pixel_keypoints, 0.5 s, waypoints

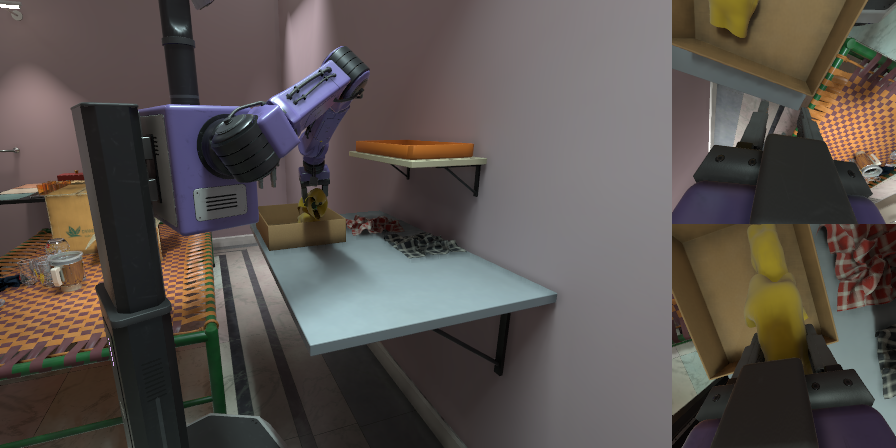R -72 -84 1233, -2 76 65, 97 -13 18, 58. L -278 -158 1454, 1 97 26, -87 14 -48, 43. Base. Camera 1191, -1 -97 -26

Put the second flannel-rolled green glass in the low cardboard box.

R477417499469464500488460498 L429395499 B502500506
